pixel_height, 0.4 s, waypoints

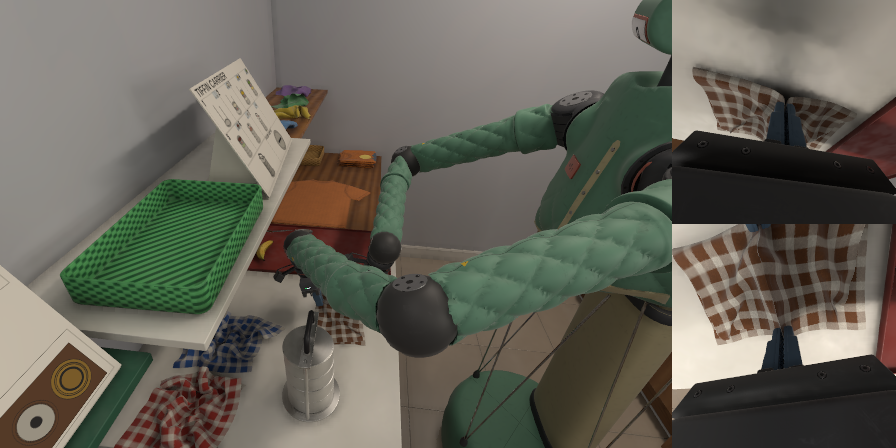R 96 782 783, -23 97 0, 1 0 100, 3. L -34 782 786, 24 97 0, 1 -1 100, 2. Base. Camera 827, 1 54 84, 100 -2 0

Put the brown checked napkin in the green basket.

R375261200500500500497 L328260200500500500502
